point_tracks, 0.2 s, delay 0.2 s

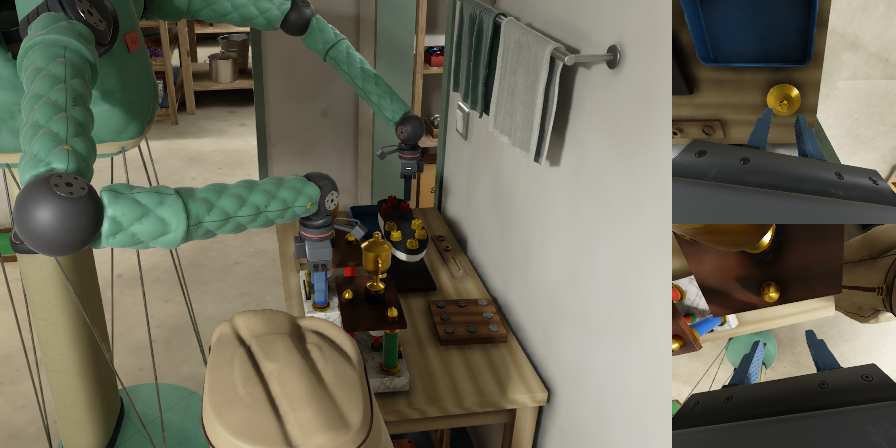R -37 128 1408, 1 88 47, 13 46 -88, 59. L 219 -93 2101, 1 89 46, 11 -46 88, 32. Base. Camera 980, 0 -89 -46
0: (316.0, 234.0, 1.351)
1: (314.9, 275.2, 1.442)
2: (319.2, 295.9, 1.373)
10: (408.0, 156.1, 2.045)
11: (406.6, 189.1, 2.124)
12: (406.3, 196.2, 2.078)
base: (0.000, 0.000, 0.000)

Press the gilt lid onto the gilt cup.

0: (316.1, 234.1, 1.351)
1: (315.1, 275.3, 1.442)
2: (319.4, 296.0, 1.373)
10: (407.4, 167.8, 2.061)
11: (405.6, 199.9, 2.140)
12: (405.3, 207.3, 2.094)
